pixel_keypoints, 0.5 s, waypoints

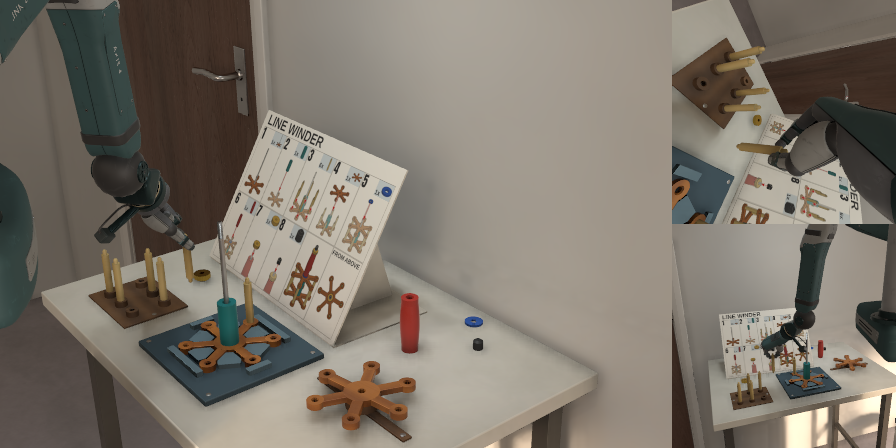R -247 26 1554, 55 65 52, -38 -37 85, 1, tips 15 34 124, 16 56 126, 7 45 63. Camera 1538, -3 -92 -40

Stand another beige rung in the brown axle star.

R315503472366580470365574468t501512496i502489496m500500500
